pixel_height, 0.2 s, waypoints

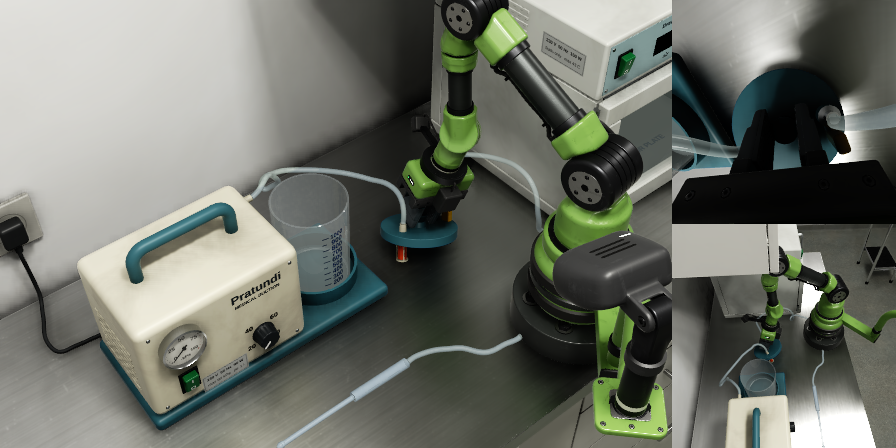R 86 991 1030, -30 95 10, 87 23 44, 25. Camera 1048, -3 70 71, 100 4 0

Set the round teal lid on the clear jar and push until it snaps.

R418206068500499500475
